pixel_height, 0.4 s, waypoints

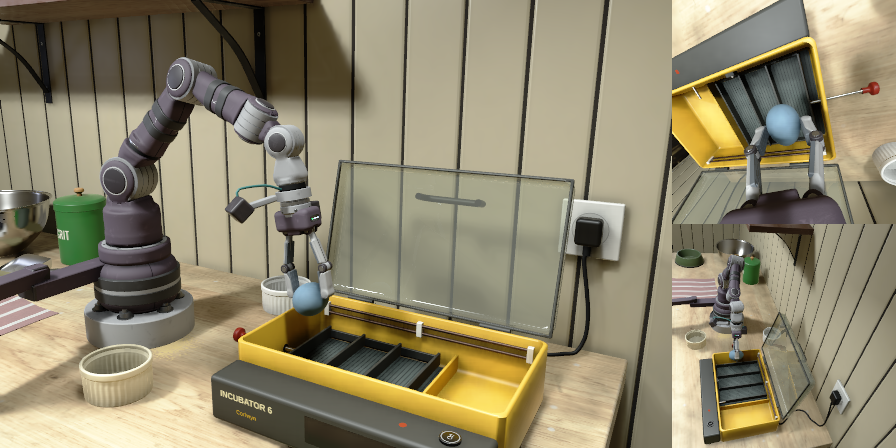R -35 265 728, 16 98 -11, -82 20 54, 42. Camera 405, 0 24 97, 100 0 0

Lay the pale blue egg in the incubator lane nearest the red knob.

R314323082512495519495
